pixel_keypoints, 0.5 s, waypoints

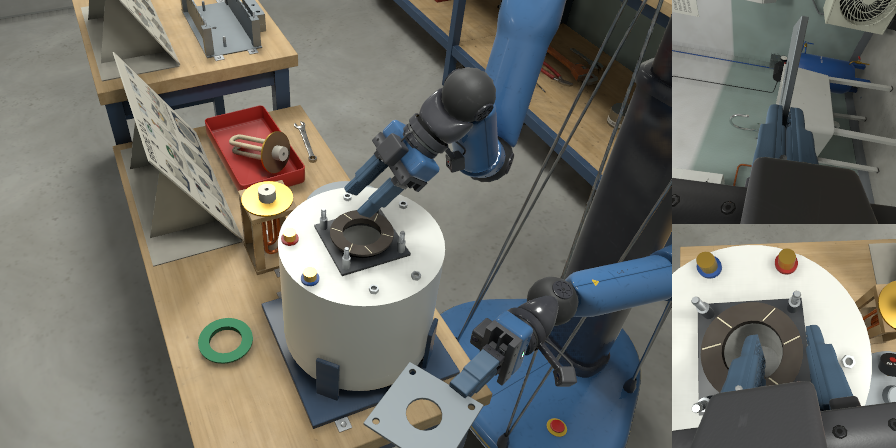R 40 -40 1002, -66 64 40, -42 -75 51, 36. L 173 226 888, -72 48 -50, 0 72 69, 5. Base. Camera 1691, 1 -72 -69

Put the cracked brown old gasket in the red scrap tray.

R605413449551514441539475454 L675670500624748497625736500 B500500500
